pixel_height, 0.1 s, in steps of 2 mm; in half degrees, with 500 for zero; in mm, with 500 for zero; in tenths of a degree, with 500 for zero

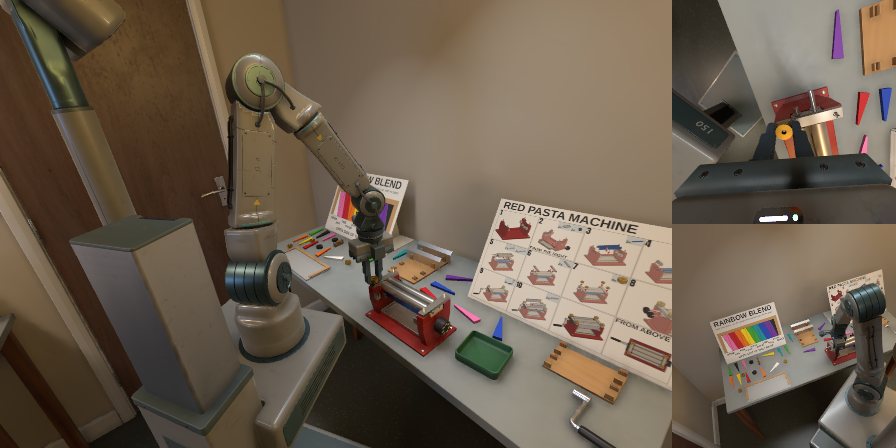R 44 465 717, -2 100 1, 91 1 42, 23. Base. Camera 1371, -5 38 92, 99 13 0

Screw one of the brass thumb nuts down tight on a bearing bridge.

R374277452500562499477 B500500500
